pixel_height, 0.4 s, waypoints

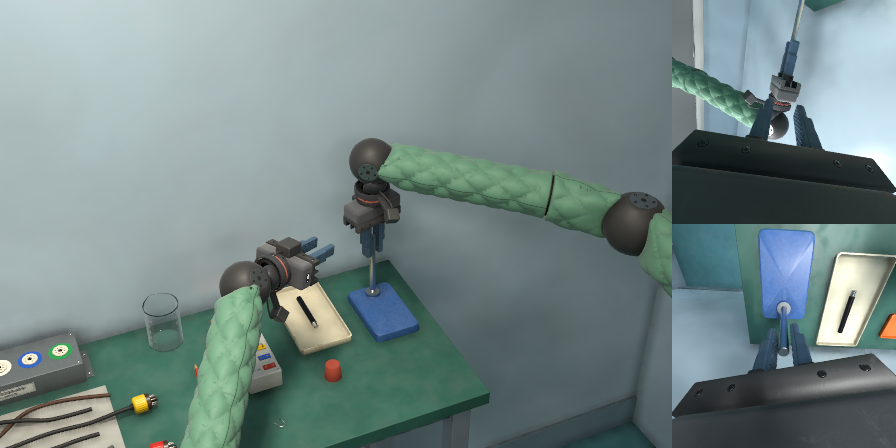R 44 1226 1633, 0 100 0, -78 0 -62, 19. L -57 1121 1499, 60 19 78, -79 0 61, 29. Camera 1364, -1 58 81, 100 2 0

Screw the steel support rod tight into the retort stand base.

R372247137500398500500 L319246243
